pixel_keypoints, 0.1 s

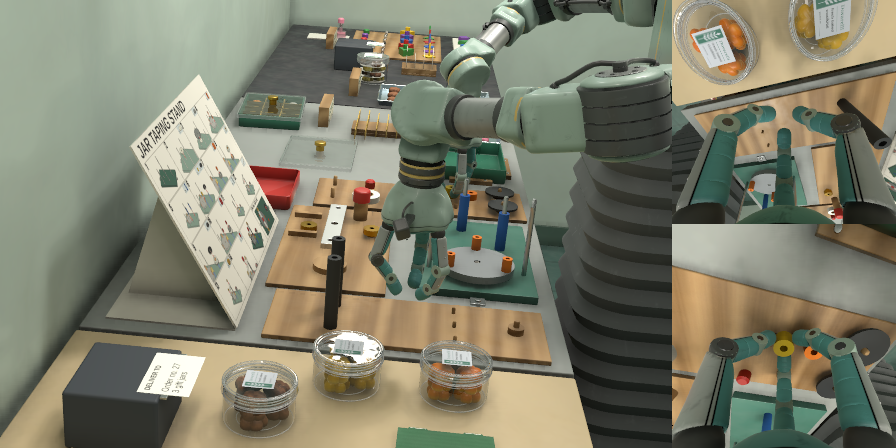R 230 -73 1951, -6 92 38, 94 19 -30, 23, tips 0 -19 146, 17 10 146, -16 10 146. L 102 82 1332, -6 92 38, -98 3 -21, 23, tips 0 20 146, 17 -10 146, -17 -10 146. Base. Camera 1462, 6 -92 -38

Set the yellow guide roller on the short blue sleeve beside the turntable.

R621355496608440494621444497t500504500i497498500m503497500 L581466500t500500500i500500500m501500500 B500500500
